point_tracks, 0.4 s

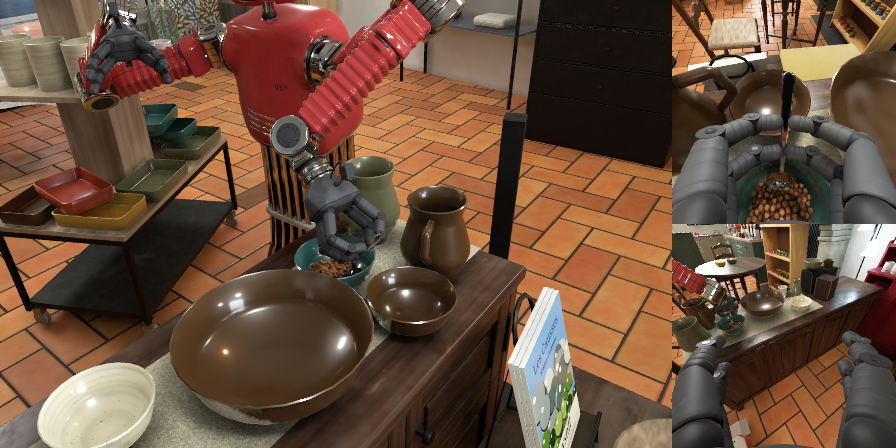R -425 -303 1131, 32 77 -55, -94 21 -25, 126, tips 18 -74 147, 18 74 147, -18 74 147, -18 -74 147. L 49 52 911, 51 84 -19, -77 35 -53, 4, tips 18 11 129, 18 -9 130, -18 -8 130, -18 8 130. Camera 619, -5 -86 -51
0: (122.6, 41.5, 1.197)
1: (165.0, 70.8, 1.149)
2: (91.3, 81.2, 1.112)
3: (0.018, -0.074, 0.147)
4: (0.018, 0.074, 0.147)
5: (-0.018, 0.074, 0.147)
6: (-0.018, -0.074, 0.147)
10: (328.0, 194.4, 0.934)
11: (359.4, 257.0, 0.905)
12: (370.1, 251.5, 0.918)
13: (0.018, 0.011, 0.129)
14: (0.018, -0.009, 0.130)
15: (-0.018, -0.008, 0.130)
16: (-0.018, 0.008, 0.130)

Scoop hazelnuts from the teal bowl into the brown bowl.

0: (122.6, 41.6, 1.197)
1: (165.0, 70.8, 1.149)
2: (91.3, 81.1, 1.112)
10: (331.1, 197.7, 0.931)
11: (358.8, 263.3, 0.918)
12: (367.7, 258.6, 0.928)
13: (0.018, 0.009, 0.128)
14: (0.018, -0.005, 0.128)
15: (-0.018, -0.006, 0.128)
16: (-0.018, 0.006, 0.129)
